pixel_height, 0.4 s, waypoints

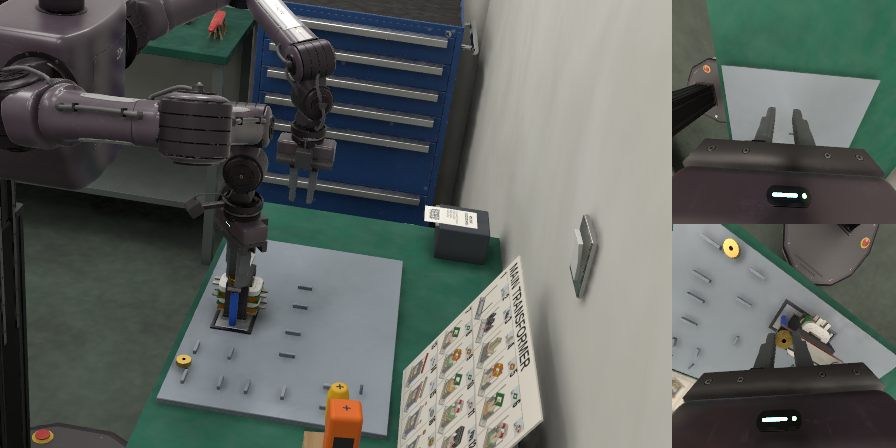R -74 859 1432, 0 100 0, -53 0 85, 23. L 27 828 1717, 0 100 0, 99 0 -11, 24. Base. Camera 975, 5 46 89, 99 -12 0

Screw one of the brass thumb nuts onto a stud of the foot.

R235275115500526500477 L300194147
